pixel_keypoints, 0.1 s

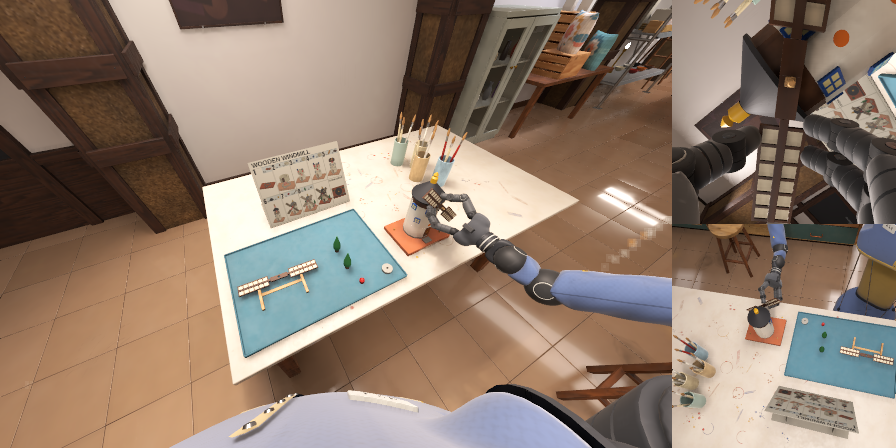R 358 -67 781, -47 -63 61, -57 75 34, 36, tips 0 -32 176, 15 26 178, -15 27 177. Base. Head -3 47. Camera 778, -1 -68 -73

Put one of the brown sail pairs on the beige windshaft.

R628502502605463505596476499t500518495i500479492m500493499 B500500500 E501500
